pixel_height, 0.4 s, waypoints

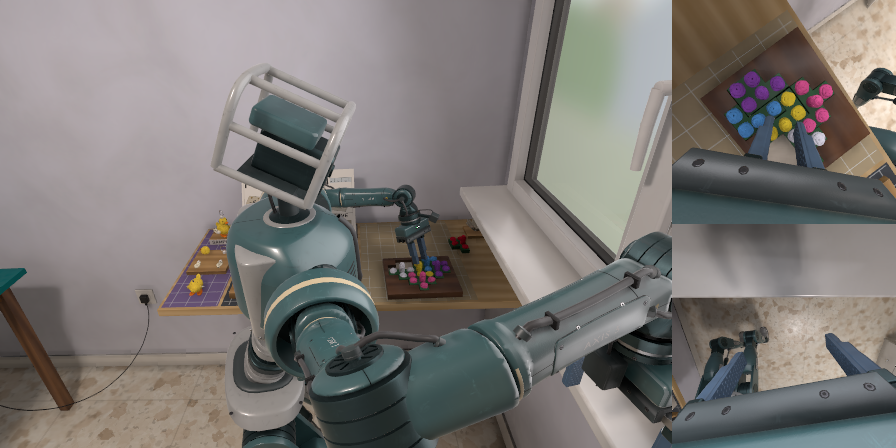R 293 445 304, 0 100 0, 19 0 -98, 110. L 224 727 1074, 22 94 -25, -77 0 -64, 29. Base. Camera 799, -3 48 88, 100 6 0

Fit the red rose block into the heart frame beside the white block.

R608417354 L433237098475454469512 B500500500
